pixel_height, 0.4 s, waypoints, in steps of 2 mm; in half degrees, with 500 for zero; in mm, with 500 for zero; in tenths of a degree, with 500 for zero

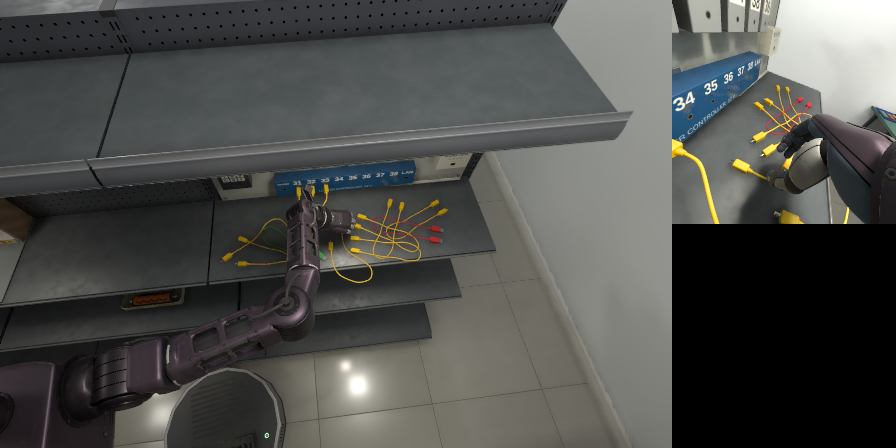R 7 864 513, -1 93 37, 100 1 0, 25, tips 13 21 104, 18 58 105, 3 58 105, -11 59 102, -23 60 92. Base. Camera 2001, -1 87 50, 100 1 0

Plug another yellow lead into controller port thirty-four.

R339215545486498491501t500500500m500500500r500501499l500500500 B500500500
